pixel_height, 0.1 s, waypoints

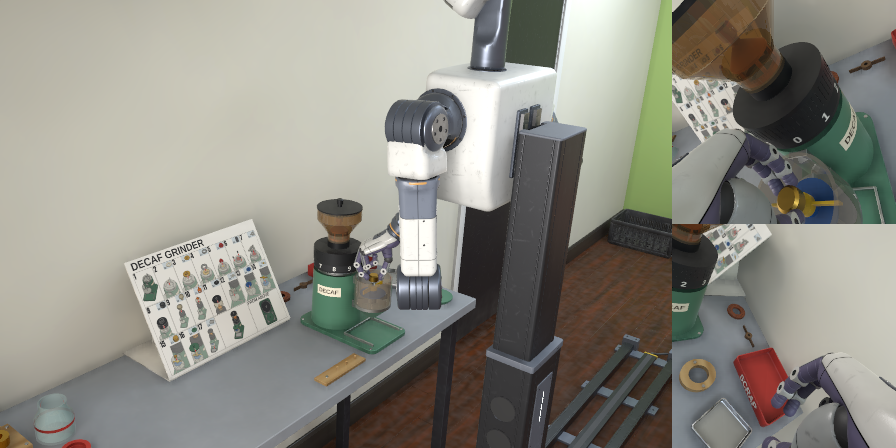R 256 670 2018, 0 100 0, -100 0 8, 26, tips 15 26 124, 24 67 125, 7 67 125, -10 40 66, -21 39 60. L 122 777 1680, 0 100 0, 97 -1 -23, 19, tips 15 -29 124, 24 -63 125, 6 -64 125, -10 -43 56, -22 -42 51. Base. Camera 961, 1 36 93, 100 -3 0

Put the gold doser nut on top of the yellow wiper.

R413195292500500500501t500500500m500500500r500500499l500500498 L373273185500500499485t501488497i499506498m500505498r500500500l501501501 B500500500
